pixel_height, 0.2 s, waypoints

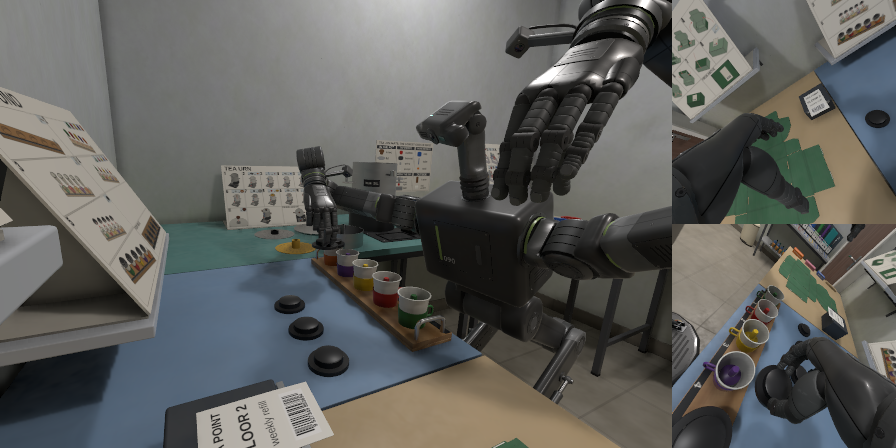R -21 209 775, -1 100 -2, 32 -2 -95, 41, tips 15 16 124, 24 72 126, 7 71 125, -10 40 58, -21 40 53. L 202 23 315, 0 100 0, 82 0 57, 96, tips 15 12 123, 21 -106 124, 4 -106 125, -13 -107 122, -28 -104 102. Base. Camera 327, 1 21 98, 100 -3 0

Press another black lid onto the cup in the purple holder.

R341239113501492499485t501512498i499494499m500494498r500501499l500501499 L536185304 B500500500
